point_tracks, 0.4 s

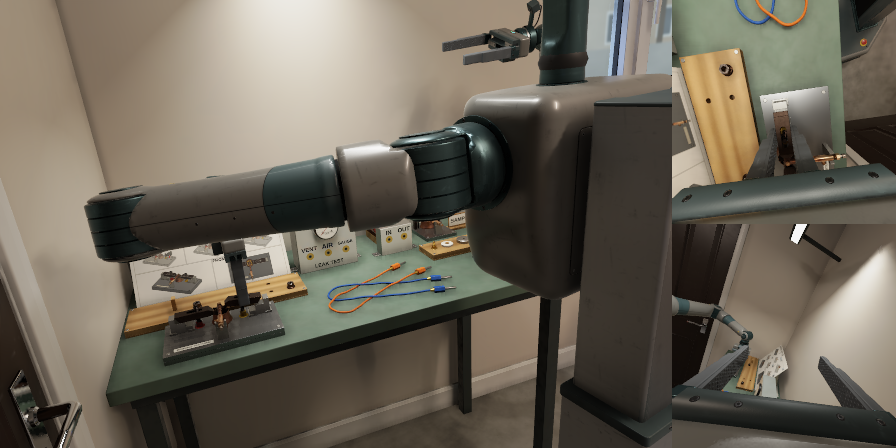R 316 -447 1167, -98 21 -8, -18 -55 81, 128. L -220 173 1058, 11 94 32, 31 28 -91, 25. Base. Camera 546, -10 -94 -32
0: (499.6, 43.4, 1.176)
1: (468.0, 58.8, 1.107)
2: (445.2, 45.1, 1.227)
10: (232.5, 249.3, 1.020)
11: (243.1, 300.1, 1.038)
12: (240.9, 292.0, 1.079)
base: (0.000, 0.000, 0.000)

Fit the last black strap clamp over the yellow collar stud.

0: (499.6, 43.5, 1.177)
1: (468.1, 58.9, 1.107)
2: (445.2, 45.1, 1.228)
10: (227.8, 252.8, 1.018)
11: (243.0, 299.8, 1.051)
12: (242.0, 296.2, 1.069)
